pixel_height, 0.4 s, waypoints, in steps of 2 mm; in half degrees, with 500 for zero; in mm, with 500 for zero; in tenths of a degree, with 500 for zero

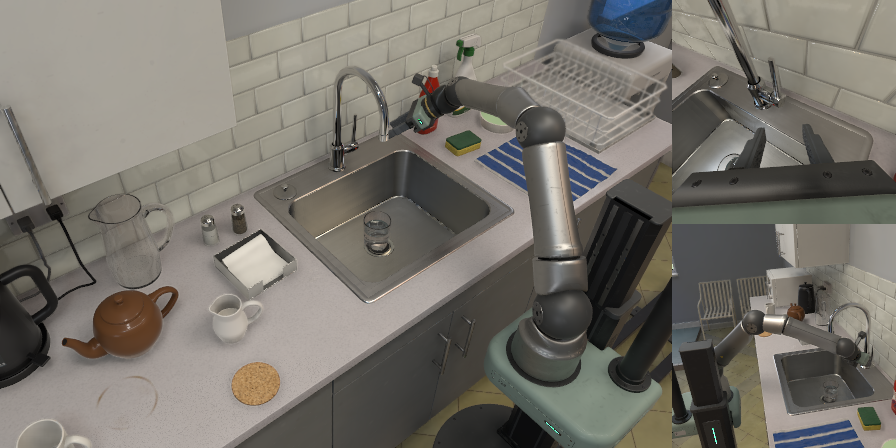R 168 950 1416, -74 65 17, 27 5 96, 48. Base. Camera 1983, 0 68 73, 100 -1 0

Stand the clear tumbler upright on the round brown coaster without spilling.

R398162481495516481561 B500500500
